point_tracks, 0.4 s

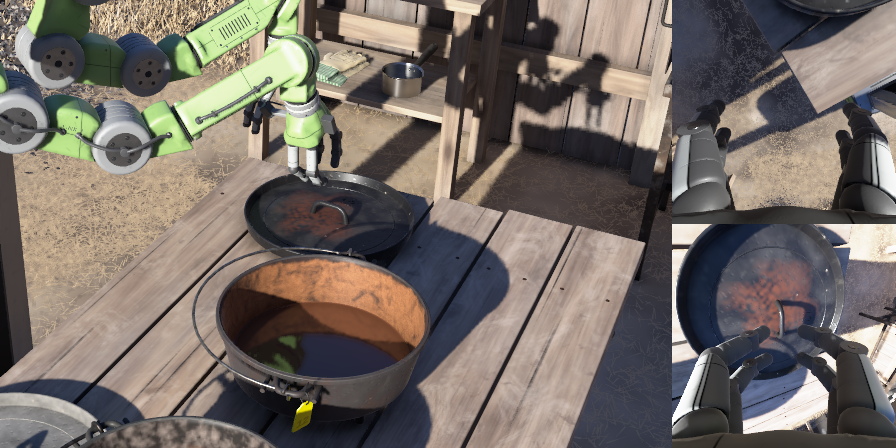R -30 -100 2021, 17 67 72, 43 -71 56, 29, tips 18 -22 146, 18 23 146, -18 23 146, -18 -22 146. L -107 -219 2285, -2 86 51, -85 25 -46, 126, tips 18 74 147, 18 -74 147, -18 -74 147, -18 74 147. Camera 1091, 5 -85 -52
0: (305.9, 118.5, 1.934)
1: (312.7, 176.8, 2.007)
2: (324.5, 158.2, 2.035)
3: (0.018, -0.022, 0.146)
4: (0.018, 0.023, 0.146)
5: (-0.018, 0.023, 0.146)
6: (-0.018, -0.022, 0.146)
10: (282.2, 60.8, 2.224)
11: (251.0, 123.4, 2.251)
12: (313.6, 108.3, 2.318)
13: (0.018, 0.074, 0.147)
14: (0.018, -0.074, 0.147)
15: (-0.018, -0.074, 0.147)
16: (-0.018, 0.074, 0.147)

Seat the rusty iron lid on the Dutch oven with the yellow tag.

0: (305.6, 128.5, 1.944)
1: (312.3, 186.2, 2.017)
2: (324.1, 167.4, 2.044)
6: (-0.018, -0.023, 0.146)
10: (281.7, 69.5, 2.233)
11: (250.6, 131.8, 2.261)
12: (313.0, 116.4, 2.327)
